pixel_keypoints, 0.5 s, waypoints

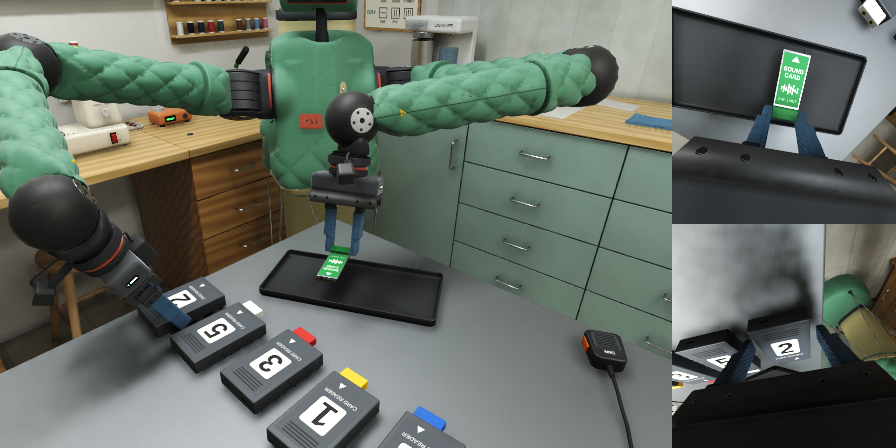R -251 118 658, 35 63 70, -68 -34 65, 86. L 11 36 757, -8 97 24, -95 -14 28, 33. Camera 1282, -1 -89 -46

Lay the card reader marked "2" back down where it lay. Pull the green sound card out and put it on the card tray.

R246472421326581428295536435 L510452516485550519524559513
